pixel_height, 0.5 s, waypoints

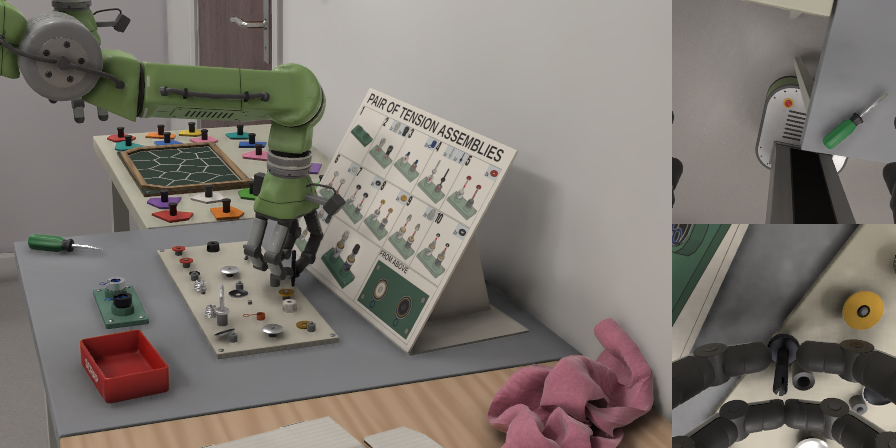R -66 563 1428, -6 100 4, -54 0 -84, 12, tips 18 -14 131, 18 15 131, -18 6 130, -18 -6 130. L -401 386 1689, 0 100 0, 48 0 -88, 126, tips 18 74 147, 18 -74 147, -18 -74 147, -18 74 147. Base. Camera 587, 1 32 95, 100 -2 0

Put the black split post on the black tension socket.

R278263037500500500488t500507496i500490495m500493496r500507496 L076103201 B500500500
